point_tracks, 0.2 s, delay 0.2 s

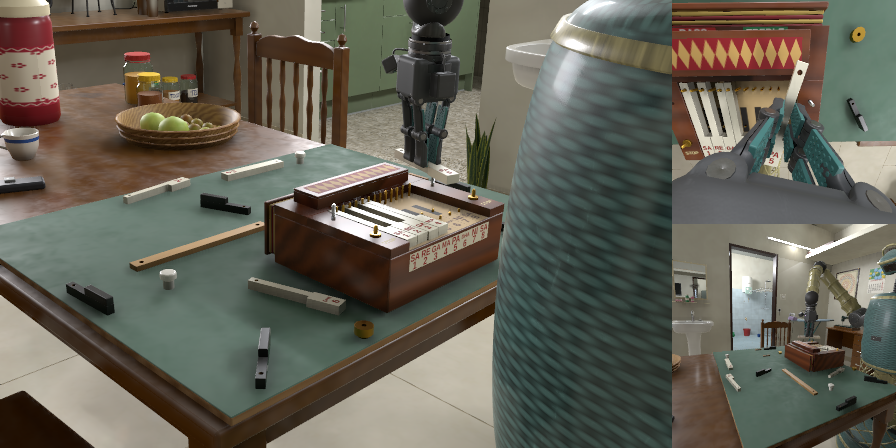R 134 -112 1198, -3 93 37, 88 -16 45, 12. Base. Camera 508, 3 -93 -36
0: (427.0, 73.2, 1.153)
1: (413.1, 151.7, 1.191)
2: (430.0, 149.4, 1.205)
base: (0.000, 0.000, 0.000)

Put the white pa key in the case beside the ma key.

0: (417.1, 91.0, 1.105)
1: (405.8, 173.0, 1.140)
2: (417.2, 169.2, 1.158)
